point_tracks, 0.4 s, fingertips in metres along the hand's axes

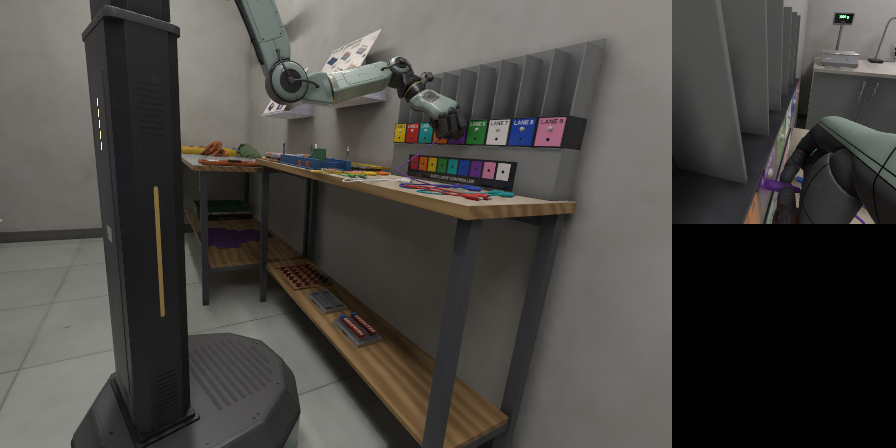R 345 -249 963, 43 81 41, 40 24 -88, 0, tips 19 44 128, 24 67 133, 8 54 76, -13 52 67. Base. Camera 934, 7 -97 -23
0: (439.7, 99.9, 0.914)
1: (449.2, 138.8, 0.972)
2: (454.1, 138.9, 0.954)
3 thumb: (0.019, 0.044, 0.128)
4 index: (0.024, 0.067, 0.133)
5 middle: (0.008, 0.054, 0.076)
6 ring: (-0.013, 0.052, 0.067)
base: (0.000, 0.000, 0.000)

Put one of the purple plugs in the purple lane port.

0: (434.8, 89.2, 0.885)
1: (444.3, 130.1, 0.944)
2: (449.4, 130.0, 0.927)
3 thumb: (0.018, 0.043, 0.129)
4 index: (0.025, 0.068, 0.133)
5 middle: (0.008, 0.054, 0.077)
base: (0.000, 0.000, 0.001)
